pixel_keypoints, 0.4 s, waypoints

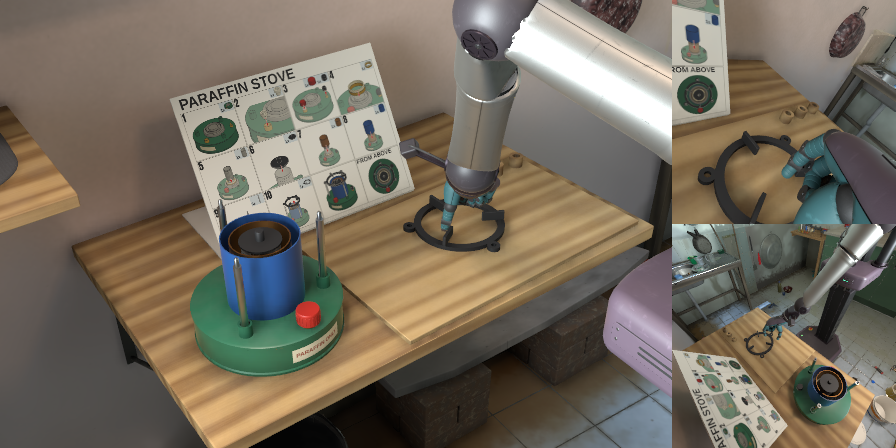R 200 -23 1411, -14 67 73, 41 -63 66, 36, tips 15 11 124, 15 82 125, 6 43 74, -10 40 66, -21 39 60. Base. Camera 868, -4 -83 -56

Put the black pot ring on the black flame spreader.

R635412507611503506623471508t500500500i500500500m501500500r500500500l500500500 B500500500
